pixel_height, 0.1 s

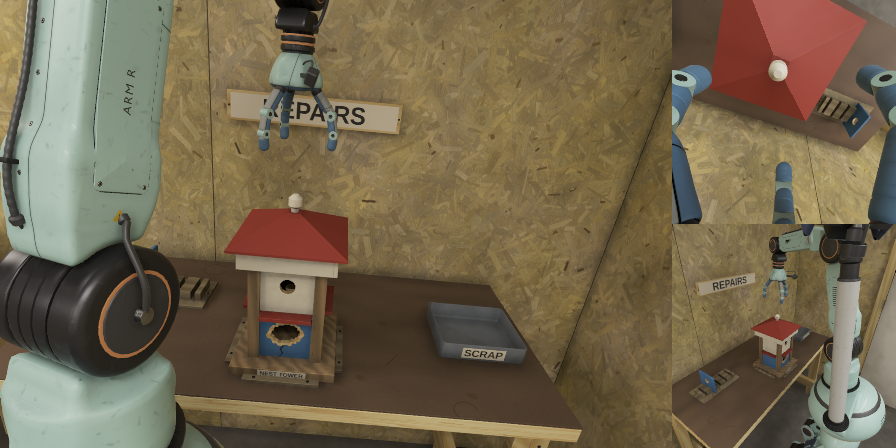R -69 133 742, 0 100 0, -99 0 16, 127, tips 0 -72 147, 62 36 147, -62 36 147. Base. Camera 610, 3 37 93, 100 -9 0

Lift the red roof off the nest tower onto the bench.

R295152452500530500484t500507500i491495500m509495500 B500500500
